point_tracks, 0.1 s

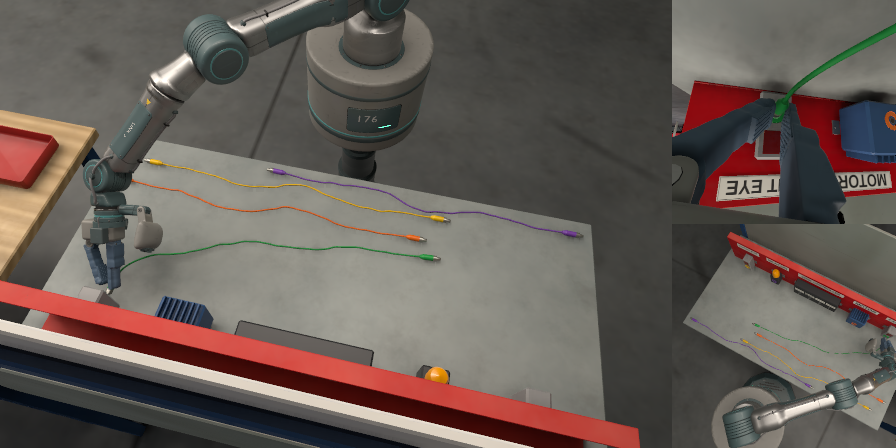R -520 137 1050, -2 99 13, 97 5 -22, 12. Base. Camera 1917, 2 -50 -86
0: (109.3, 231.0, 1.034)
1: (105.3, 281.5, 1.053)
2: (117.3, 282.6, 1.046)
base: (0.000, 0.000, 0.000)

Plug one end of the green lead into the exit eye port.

0: (107.9, 232.9, 1.031)
1: (106.2, 283.7, 1.048)
2: (113.6, 284.4, 1.044)
